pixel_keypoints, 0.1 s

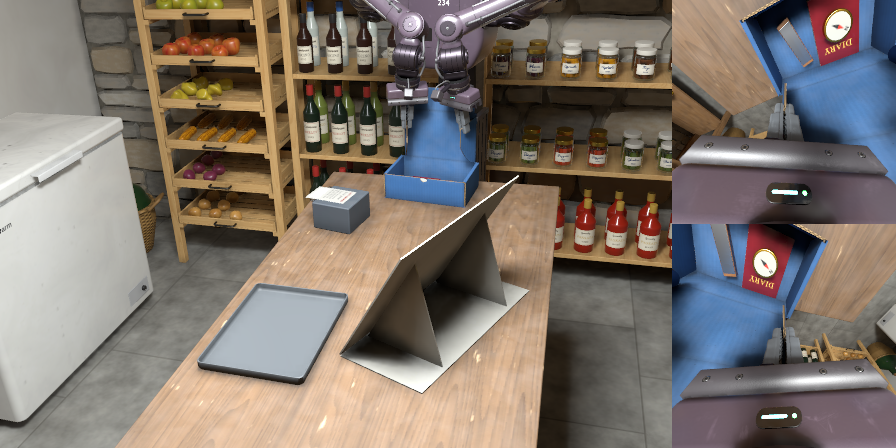R 201 -287 2040, 5 76 65, -100 7 0, 6. L 353 -264 1973, 24 79 56, -63 -31 71, 2. Base. Camera 1694, -6 -89 -45

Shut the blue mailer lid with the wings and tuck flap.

R570293500580348500559350500 L620297500624355498628356501 B500500500
